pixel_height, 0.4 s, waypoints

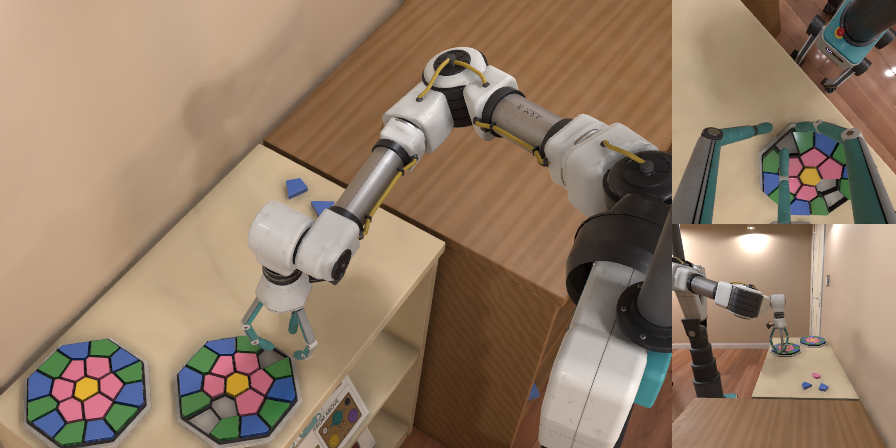R -67 1375 850, 0 100 1, -33 1 -95, 40, tips 0 -26 199, 23 13 199, -23 14 199. Base. Camera 1418, 1 78 62, 100 -1 0

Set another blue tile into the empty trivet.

R308255044500470500501t500499500i500500500m501499500 B500500500
